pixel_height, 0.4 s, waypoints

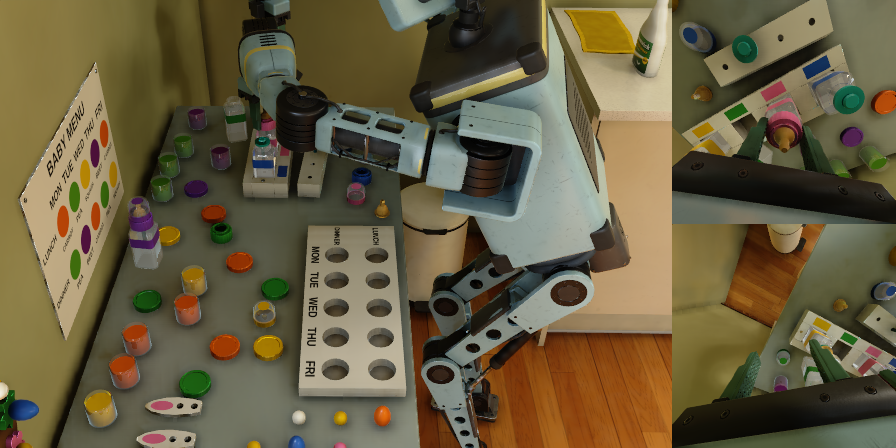R -161 857 1776, 1 100 1, 63 0 -78, 68. L -162 927 1521, 0 100 0, -68 0 -73, 44. Base. Camera 1050, 0 63 78, 100 0 0

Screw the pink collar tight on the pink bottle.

R270041193 L264119123500523500516 B500500500
